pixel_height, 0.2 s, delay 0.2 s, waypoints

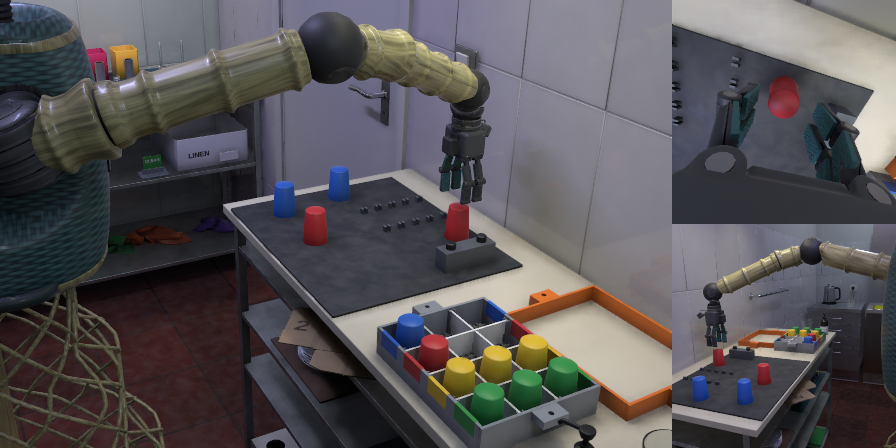R 286 718 1663, 0 100 0, 46 0 -89, 67. Base. Camera 841, 0 44 90, 100 -1 0

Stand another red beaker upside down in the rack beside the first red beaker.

R459201094500500501500 B500500500
